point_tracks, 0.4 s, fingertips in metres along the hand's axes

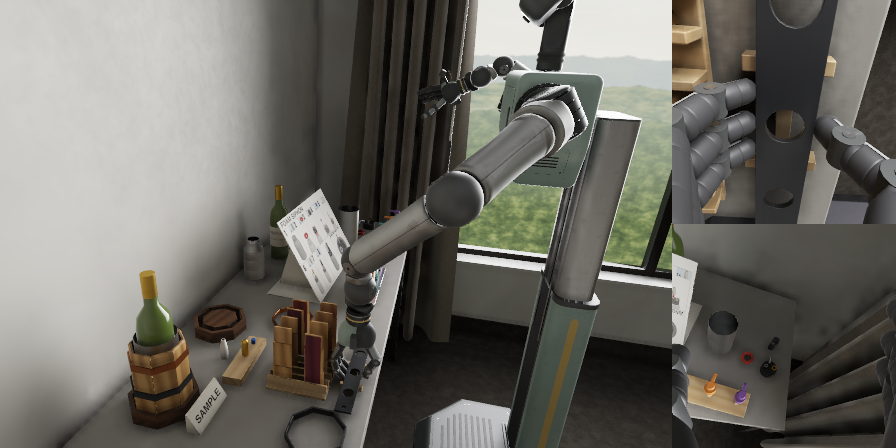R 347 -467 1695, -83 34 44, 9 -71 70, 126, tips 0 -75 145, 23 74 147, 0 74 147, -23 74 147. L 47 367 1080, -4 93 36, 97 12 -22, 38, tips 0 29 145, 23 -27 147, 0 -27 146, -23 -27 146. Base. Camera 1533, 3 -93 -36
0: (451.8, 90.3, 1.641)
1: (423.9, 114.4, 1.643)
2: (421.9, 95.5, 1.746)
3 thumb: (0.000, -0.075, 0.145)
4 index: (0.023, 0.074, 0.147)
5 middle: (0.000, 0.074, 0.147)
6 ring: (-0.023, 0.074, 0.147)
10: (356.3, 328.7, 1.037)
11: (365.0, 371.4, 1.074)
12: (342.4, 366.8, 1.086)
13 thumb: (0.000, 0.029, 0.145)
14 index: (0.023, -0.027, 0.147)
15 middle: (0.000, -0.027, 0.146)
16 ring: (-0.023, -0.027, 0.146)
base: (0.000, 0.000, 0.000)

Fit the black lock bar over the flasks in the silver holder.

0: (451.9, 90.2, 1.641)
1: (424.0, 114.4, 1.643)
2: (422.0, 95.4, 1.746)
10: (356.5, 328.0, 1.036)
11: (361.6, 370.0, 1.075)
12: (346.1, 366.9, 1.083)
13 thumb: (0.000, 0.010, 0.139)
14 index: (0.023, -0.017, 0.144)
15 middle: (0.000, -0.017, 0.145)
16 ring: (-0.023, -0.018, 0.145)
